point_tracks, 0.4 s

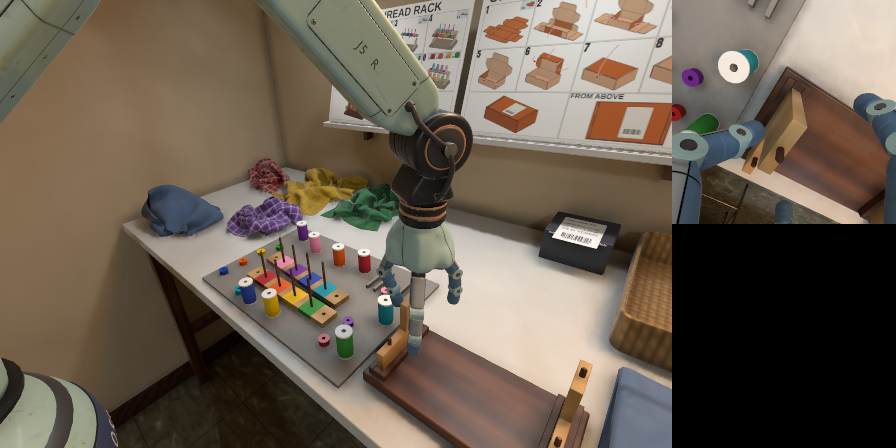R 118 125 501, 4 88 46, 75 28 -60, 99, tips 0 -27 147, 61 35 149, -66 38 147. Base. Camera 1228, -8 -89 -46
0: (418.7, 236.9, 0.445)
1: (380.2, 289.5, 0.537)
2: (450.2, 323.4, 0.465)
3: (0.000, -0.027, 0.147)
4: (0.061, 0.035, 0.149)
5: (-0.066, 0.038, 0.147)
base: (0.000, 0.000, 0.000)

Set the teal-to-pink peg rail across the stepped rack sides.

0: (418.9, 234.3, 0.443)
1: (379.1, 287.0, 0.536)
2: (451.9, 322.0, 0.462)
4: (0.066, 0.038, 0.147)
5: (-0.066, 0.038, 0.146)
